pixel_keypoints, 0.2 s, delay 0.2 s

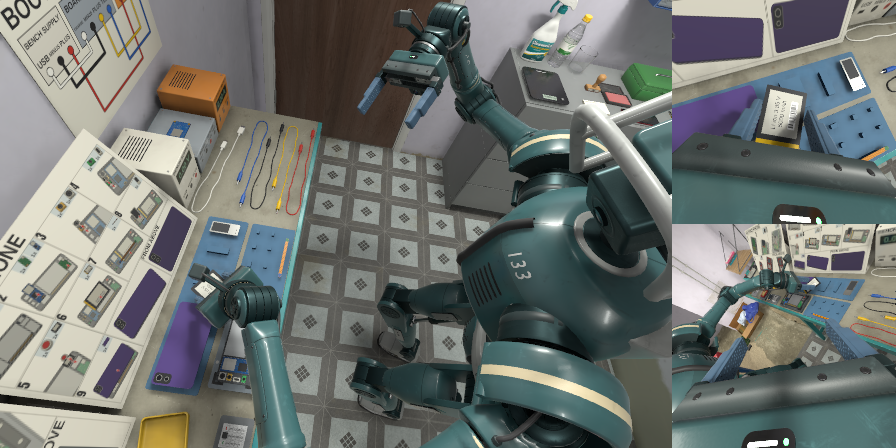R 95 -208 627, -56 83 -3, -65 -42 63, 110. L -253 135 695, -61 2 80, 61 -62 48, 60. Base. Camera 750, 14 -51 -85

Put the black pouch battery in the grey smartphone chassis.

R584256500 L398645456404601471370629485
